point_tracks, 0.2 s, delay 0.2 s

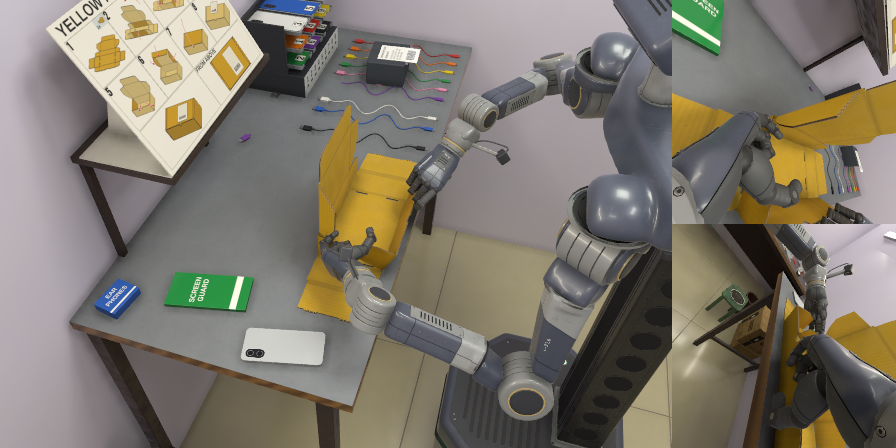R 194 -48 1378, -37 62 69, -48 51 -72, 26, tips 16 19 107, 17 75 108, 6 43 74, -10 40 67, -21 39 60. L 33 18 1247, 35 -63 69, 86 -8 -50, 44, tips 15 -7 120, 15 -87 121, 6 -43 74, -10 -40 66, -22 -39 59. Base. Camera 1005, -2 -69 -73
0: (445.3, 165.8, 1.296)
1: (423.2, 197.2, 1.395)
2: (415.7, 206.8, 1.362)
3: (0.016, 0.019, 0.107)
4: (0.017, 0.075, 0.108)
5: (0.006, 0.043, 0.074)
6: (-0.010, 0.040, 0.067)
7: (-0.021, 0.039, 0.060)
10: (330.5, 271.0, 1.164)
11: (364.6, 230.4, 1.231)
12: (337.8, 232.6, 1.263)
13: (0.015, -0.007, 0.120)
14: (0.015, -0.087, 0.121)
15: (0.006, -0.043, 0.074)
16: (-0.010, -0.040, 0.066)
17: (-0.022, -0.039, 0.059)
base: (0.000, 0.000, 0.000)

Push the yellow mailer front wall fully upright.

0: (433.3, 160.3, 1.296)
1: (412.4, 192.0, 1.395)
2: (404.6, 201.6, 1.362)
4: (0.016, 0.075, 0.107)
6: (-0.010, 0.040, 0.066)
10: (329.7, 274.7, 1.173)
11: (364.9, 234.3, 1.239)
12: (335.9, 236.3, 1.273)
13: (0.015, -0.007, 0.119)
14: (0.007, -0.098, 0.118)
